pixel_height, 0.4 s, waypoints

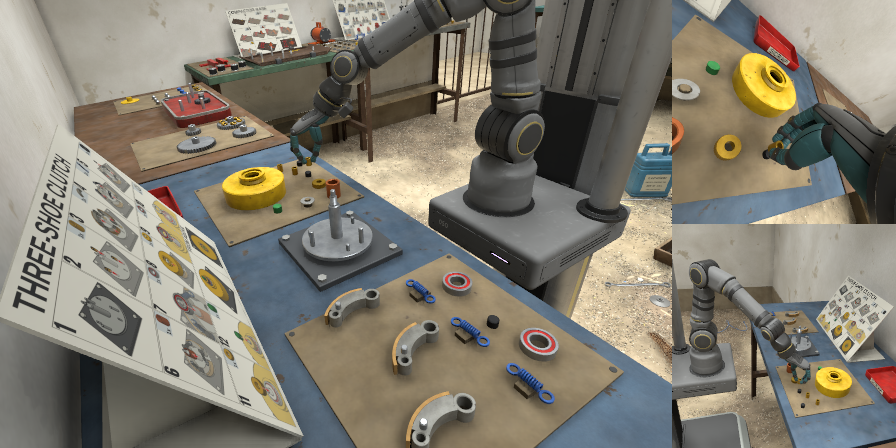R -93 354 842, 0 100 0, -100 0 5, 7, tips 13 29 104, 20 49 105, 6 49 105. Base. Camera 405, -4 54 84, 100 8 0

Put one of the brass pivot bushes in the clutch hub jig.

R324175083501462500493t501509497i500495499m500495498
